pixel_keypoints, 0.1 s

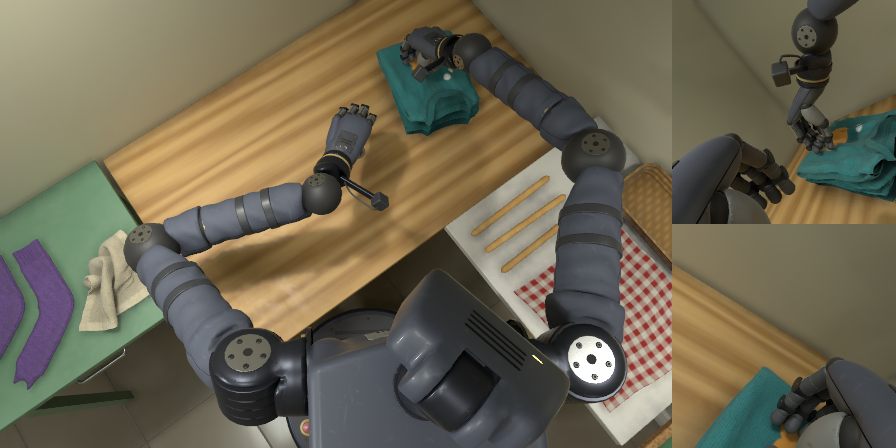R 171 -358 1244, -11 24 96, -50 -85 16, 18, tips 15 30 124, 21 63 126, 4 63 125, -12 63 122, -27 65 109. L 56 -185 1121, 18 -22 96, -32 91 27, 30, tips 15 -25 124, 21 -69 126, 4 -70 125, -12 -70 121, -27 -72 109. Base. Camera 1990, 0 -26 -96

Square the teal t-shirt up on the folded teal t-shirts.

R586223510577276510569260509t501500500i500500500m500500500r500501500l500500500 L518369500522383501532344499t500500500i500500500m500500500r500500500l500500500 B500500500
